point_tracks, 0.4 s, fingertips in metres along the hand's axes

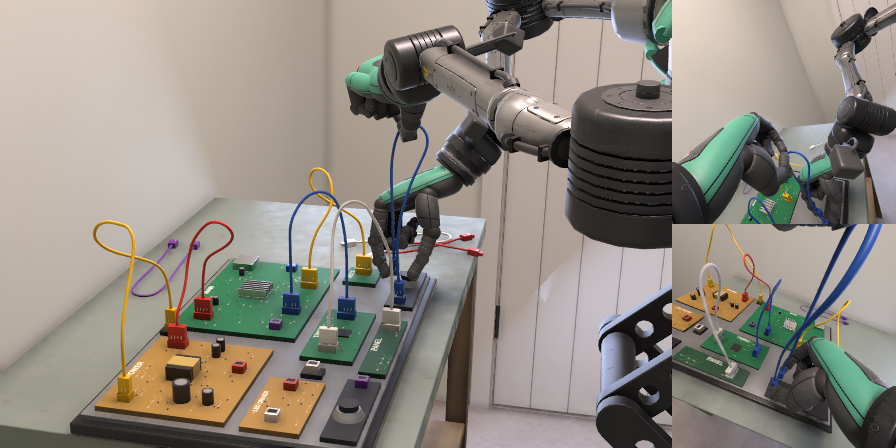R 79 55 1219, -9 99 -5, -97 -8 23, 10, tips 16 29 124, 15 64 125, 6 44 71, -10 41 64, -22 40 57. L 74 -111 1158, 6 65 76, 35 70 -62, 0, tips 17 -40 107, 19 -52 108, 7 -44 67, -10 -41 60, -21 -40 54. Base. Camera 514, 0 -95 -32
0: (407.2, 171.3, 1.224)
1: (410.3, 268.5, 1.215)
2: (386.6, 266.3, 1.222)
3 thumb: (0.016, 0.029, 0.124)
4 index: (0.015, 0.064, 0.125)
5 middle: (0.006, 0.044, 0.071)
6 ring: (-0.010, 0.041, 0.064)
7 little: (-0.022, 0.040, 0.057)
10: (396.8, 49.0, 1.066)
11: (401.7, 134.1, 1.151)
12: (395.0, 123.2, 1.164)
13 thumb: (0.017, -0.040, 0.107)
14 index: (0.019, -0.052, 0.108)
15 middle: (0.007, -0.044, 0.067)
16 ring: (-0.010, -0.041, 0.060)
17 little: (-0.021, -0.040, 0.054)
base: (0.000, 0.000, 0.000)

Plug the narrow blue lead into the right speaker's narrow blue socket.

0: (403.7, 172.7, 1.215)
1: (404.1, 270.3, 1.207)
2: (385.6, 268.6, 1.212)
3 thumb: (0.015, 0.034, 0.124)
4 index: (0.015, 0.058, 0.126)
5 middle: (0.006, 0.044, 0.074)
6 ring: (-0.010, 0.040, 0.066)
7 little: (-0.021, 0.039, 0.060)
10: (396.9, 49.0, 1.066)
11: (401.8, 134.1, 1.151)
12: (395.1, 123.2, 1.164)
13 thumb: (0.018, -0.044, 0.104)
14 index: (0.020, -0.049, 0.106)
